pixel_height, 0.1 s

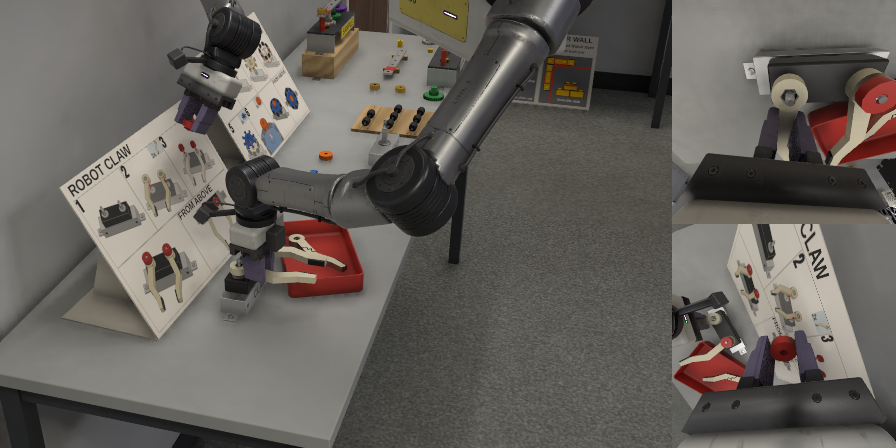R -253 607 1446, -44 84 -31, -82 -24 53, 28. L -129 817 1286, 0 100 0, 47 0 88, 16. Base. Camera 898, 0 49 87, 100 -1 0

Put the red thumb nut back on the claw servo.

R191121291500500500472 L257273073499500499484 B500500500
